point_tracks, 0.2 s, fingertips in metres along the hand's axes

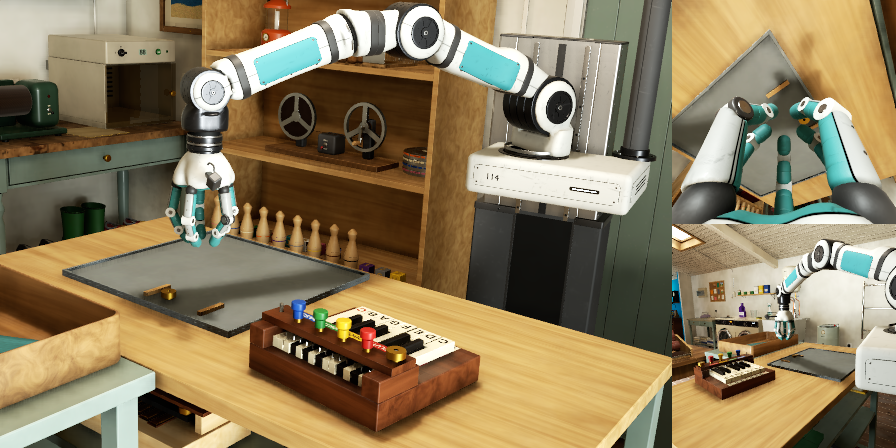R -230 19 1433, -6 96 26, -81 -20 56, 34, tips 0 -25 147, 24 -8 146, 15 20 146, -14 20 147, -23 -8 147. Base. Camera 1358, 5 -96 -26
0: (203.3, 166.4, 1.401)
1: (213.5, 237.4, 1.418)
2: (191.4, 231.1, 1.448)
3 thumb: (0.000, -0.025, 0.147)
4 index: (0.024, -0.008, 0.146)
5 middle: (0.015, 0.020, 0.146)
6 ring: (-0.014, 0.020, 0.147)
7 little: (-0.023, -0.008, 0.147)
base: (0.000, 0.000, 0.000)

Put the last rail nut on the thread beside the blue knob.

0: (202.1, 166.5, 1.404)
1: (212.5, 237.4, 1.420)
2: (190.4, 231.2, 1.450)
3 thumb: (0.000, -0.024, 0.147)
6 ring: (-0.015, 0.020, 0.147)
7 little: (-0.024, -0.008, 0.147)
base: (-0.007, -0.044, -0.002)
